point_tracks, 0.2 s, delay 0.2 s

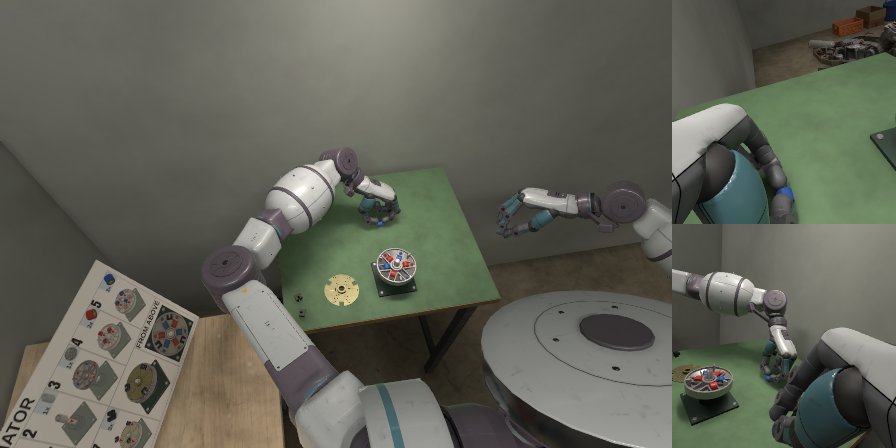R 434 15 1026, -48 62 62, -70 -70 16, 0, tips 20 51 152, 30 65 155, 5 64 154. L 137 -5 1250, 6 80 60, -96 20 -17, 0, tips 24 -42 134, 27 -71 136, 9 -55 83. Base. Camera 1029, 0 -58 -81
0: (542.8, 197.8, 0.952)
1: (508.1, 231.6, 1.024)
2: (502.1, 226.1, 1.027)
3: (0.020, 0.051, 0.152)
4: (0.030, 0.065, 0.155)
5: (0.005, 0.064, 0.154)
10: (379.1, 188.7, 1.178)
11: (375.9, 222.1, 1.248)
12: (382.0, 220.8, 1.251)
13: (0.024, -0.042, 0.134)
14: (0.027, -0.071, 0.136)
15: (0.009, -0.055, 0.083)
base: (0.000, 0.000, 0.000)

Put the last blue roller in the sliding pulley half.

0: (542.7, 197.9, 0.952)
1: (508.0, 231.6, 1.024)
2: (502.0, 226.2, 1.027)
3: (0.021, 0.054, 0.152)
4: (0.030, 0.062, 0.154)
5: (0.006, 0.063, 0.154)
10: (381.2, 184.3, 1.145)
11: (378.8, 218.7, 1.216)
12: (385.0, 217.2, 1.219)
13: (0.025, -0.045, 0.132)
14: (0.028, -0.069, 0.134)
